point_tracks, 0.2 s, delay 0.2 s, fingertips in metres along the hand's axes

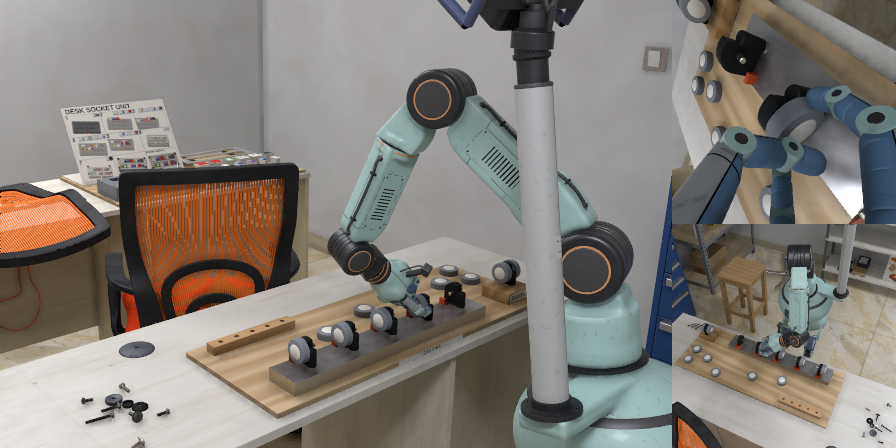R 177 164 1675, 59 45 68, -48 86 -16, 42, tips 0 24 115, 29 11 149, -29 14 149. Base. Camera 748, 2 -95 -30
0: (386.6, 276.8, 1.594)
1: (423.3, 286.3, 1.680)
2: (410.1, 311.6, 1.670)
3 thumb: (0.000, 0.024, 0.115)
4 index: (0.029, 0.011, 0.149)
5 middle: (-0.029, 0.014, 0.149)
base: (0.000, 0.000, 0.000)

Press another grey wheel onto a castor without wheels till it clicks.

0: (388.1, 276.4, 1.596)
1: (423.0, 289.0, 1.681)
2: (413.1, 308.0, 1.674)
4 index: (0.015, 0.009, 0.146)
5 middle: (-0.014, 0.011, 0.146)
